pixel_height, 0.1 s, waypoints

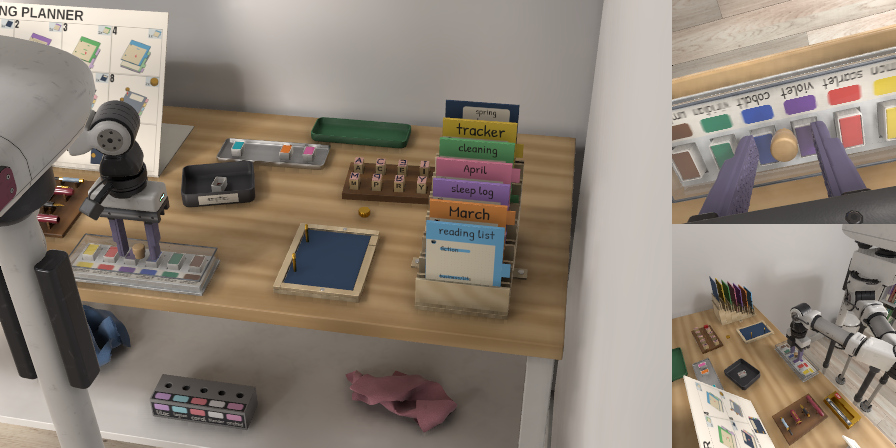R -354 928 1248, 0 100 0, -97 0 23, 44. Base. Camera 973, -2 58 81, 100 4 0

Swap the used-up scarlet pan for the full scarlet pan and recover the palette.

R137241058500499500500 B500500500
